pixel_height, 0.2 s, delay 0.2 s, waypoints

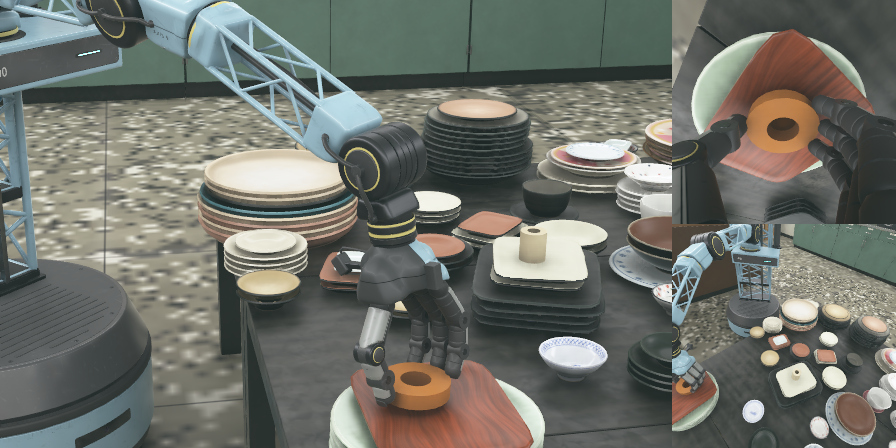R 100 665 1277, 15 99 -8, 67 -5 74, 83, tips 0 -55 176, 30 40 178, 0 52 178, -30 44 178. Camera 779, 0 34 94, 100 0 0

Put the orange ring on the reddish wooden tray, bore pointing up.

R412371113499500500486t500516499i500496500m500483498r500492499
